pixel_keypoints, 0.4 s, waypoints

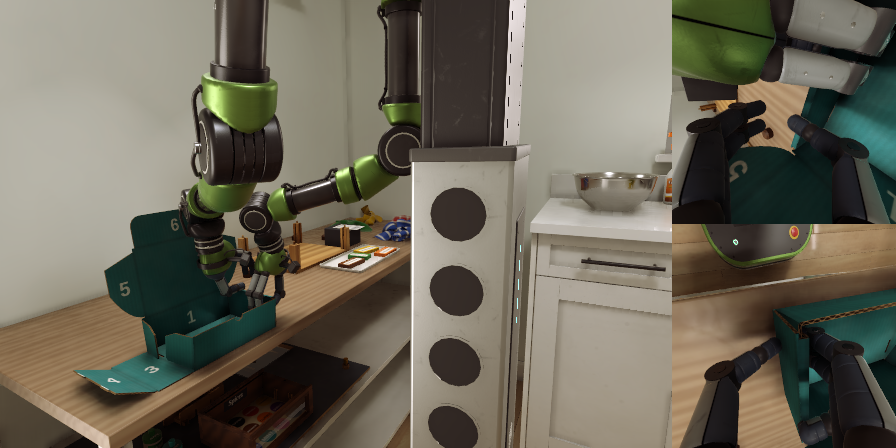R -167 203 978, -14 99 -5, -54 -12 -83, 8, tips 0 -11 143, 12 14 146, -12 14 146. L -225 139 1010, 33 54 77, -28 84 -47, 23, tips 0 12 140, 12 -28 146, -12 -28 146. Base. Camera 407, -3 -98 -18

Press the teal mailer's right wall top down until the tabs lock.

R436552500435627508421628491t500488502i500509500m500509500 L380557501401618489414567512t500549505i500499500m500499500 B500500500
